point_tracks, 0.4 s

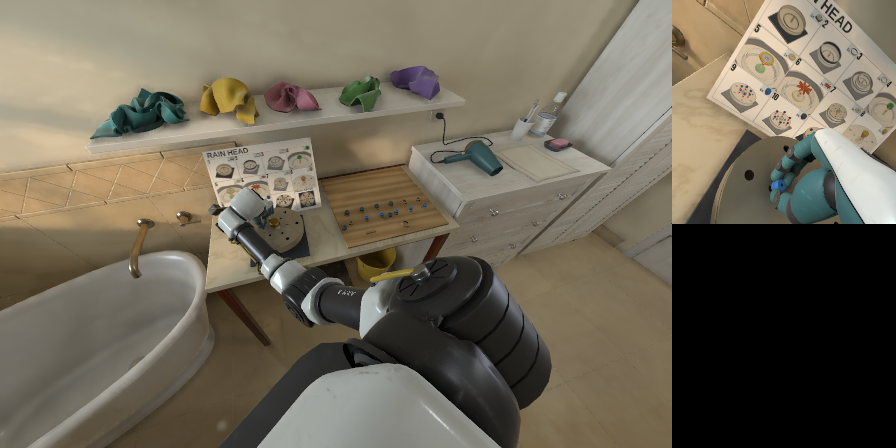R -272 0 823, 0 67 74, -18 -73 66, 7, tips 14 35 124, 23 56 126, 6 58 125, -10 43 56, -22 42 51. Base. Head -47 48. Camera 1558, 0 -67 -74
0: (252.1, 198.4, 0.734)
1: (260.9, 225.6, 0.814)
2: (261.2, 220.3, 0.832)
3: (0.014, 0.035, 0.124)
4: (0.023, 0.056, 0.126)
5: (0.006, 0.058, 0.125)
6: (-0.010, 0.043, 0.056)
7: (-0.022, 0.042, 0.051)
base: (0.000, 0.000, 0.000)
head: (-0.820, 0.837)

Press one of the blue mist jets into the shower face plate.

0: (253.0, 200.7, 0.742)
1: (261.7, 226.7, 0.825)
2: (261.9, 222.8, 0.838)
3: (0.017, 0.054, 0.117)
4: (0.021, 0.044, 0.121)
5: (0.006, 0.049, 0.121)
6: (-0.010, 0.042, 0.056)
